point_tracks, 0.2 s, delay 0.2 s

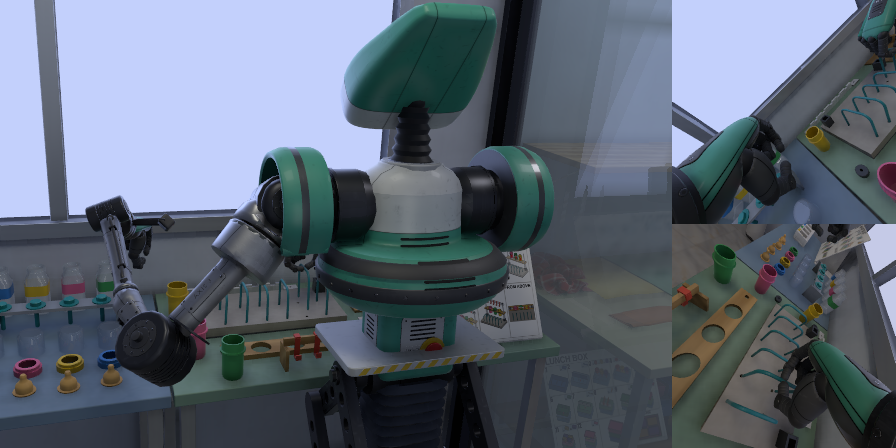R -80 117 1599, 8 93 37, -97 16 -20, 0, tips 18 37 106, 20 53 108, 6 45 63, -10 42 56, -22 41 51. L -415 79 1398, -6 81 58, -2 58 -81, 6, tips 18 -32 106, 18 -63 108, 7 -43 74, -10 -40 66, -21 -39 60. Base. Camera 724, 6 -95 -31
0: (297.7, 225.5, 1.555)
1: (306.6, 269.7, 1.601)
2: (298.7, 271.2, 1.597)
3: (0.018, 0.037, 0.106)
4: (0.020, 0.053, 0.108)
5: (0.006, 0.045, 0.063)
6: (-0.010, 0.042, 0.056)
7: (-0.022, 0.041, 0.051)
10: (135.8, 213.9, 1.328)
11: (141.0, 263.4, 1.388)
12: (144.3, 255.7, 1.409)
13: (0.018, -0.032, 0.106)
14: (0.018, -0.063, 0.108)
15: (0.007, -0.043, 0.074)
16: (-0.010, -0.040, 0.066)
17: (-0.021, -0.039, 0.060)
base: (0.000, 0.000, 0.000)

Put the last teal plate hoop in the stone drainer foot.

0: (297.7, 226.2, 1.555)
1: (306.5, 270.4, 1.602)
2: (298.6, 271.9, 1.598)
3: (0.020, 0.042, 0.104)
4: (0.020, 0.048, 0.106)
5: (0.006, 0.044, 0.063)
6: (-0.010, 0.043, 0.056)
7: (-0.021, 0.041, 0.051)
10: (135.9, 213.9, 1.328)
11: (141.1, 263.3, 1.388)
12: (144.3, 255.6, 1.409)
13: (0.018, -0.031, 0.106)
14: (0.018, -0.062, 0.108)
15: (0.007, -0.044, 0.074)
